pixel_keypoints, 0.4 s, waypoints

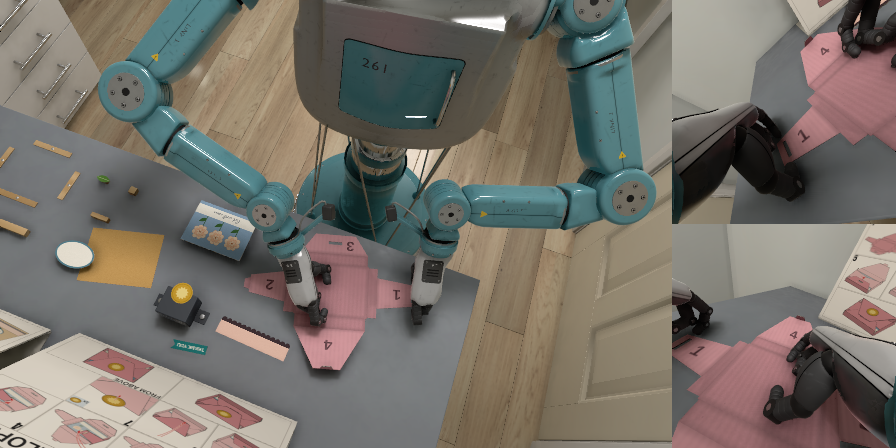R -15 140 935, 46 39 80, -8 91 -40, 28, tips 16 18 106, 16 77 107, 6 44 74. L 150 140 947, -5 40 92, 7 -91 40, 29, tips 16 -17 107, 16 -77 107, 7 -44 74. Base. Camera 1733, 5 -40 -92

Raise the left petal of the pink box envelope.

R458582510491590510489630508t498500500i499503502m500500500 L589581504576596501576622506t501489499i502510500m500500500 B500500500
